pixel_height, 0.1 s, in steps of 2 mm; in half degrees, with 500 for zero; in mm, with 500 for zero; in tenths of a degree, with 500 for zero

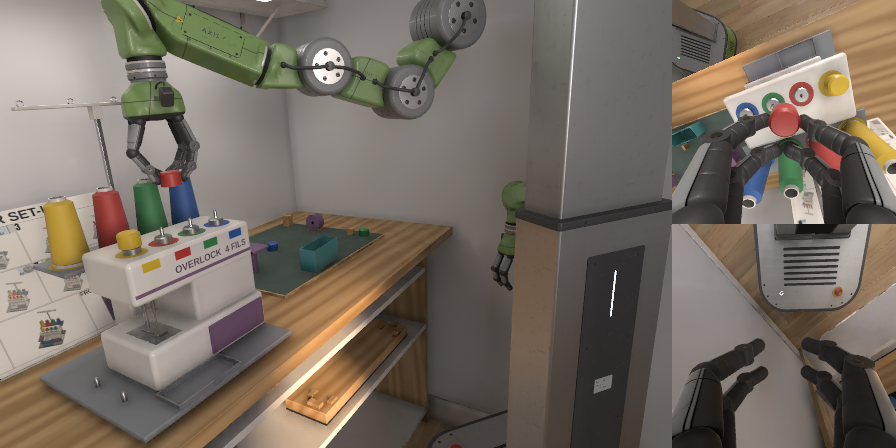R 480 549 1188, 0 100 0, -95 0 -32, 40, tips 18 -28 146, 18 28 147, -18 28 147, -18 -28 147. L -294 104 740, 1 100 1, -82 2 -58, 27, tips 18 21 147, 18 -21 147, -18 -9 143, -18 7 143. Base. Camera 1236, -2 27 96, 100 7 0

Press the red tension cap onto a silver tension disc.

R512281344500500500501i500500500m500500500r500500500 L155184559499514501485t500491497i500514496m500498501r500501500 B500500500
